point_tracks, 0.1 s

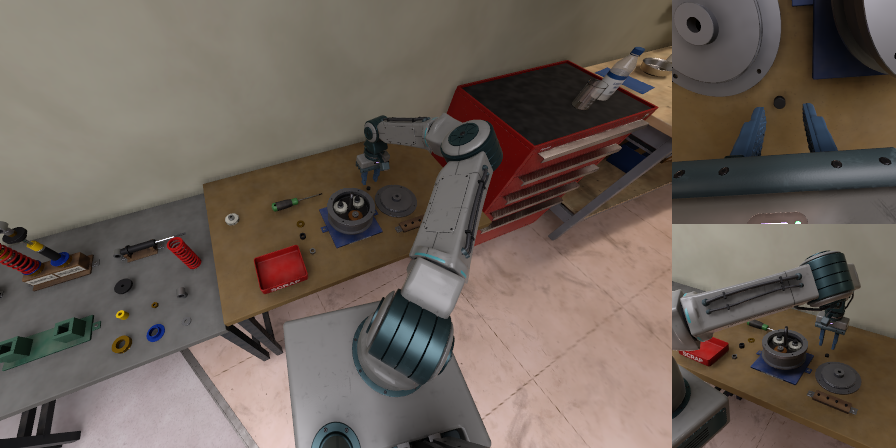R 129 -170 1006, -1 57 82, -92 32 -23, 38. Base. Head -12 55. Camera 797, 0 -57 -82
0: (372.6, 154.2, 0.908)
1: (375.3, 176.6, 1.013)
2: (361.9, 180.8, 1.000)
base: (0.000, 0.000, 0.000)
head: (-0.217, 0.968)

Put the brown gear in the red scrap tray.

0: (372.2, 148.5, 0.855)
1: (375.1, 172.8, 0.961)
2: (360.9, 177.2, 0.947)
head: (-0.216, 0.968)
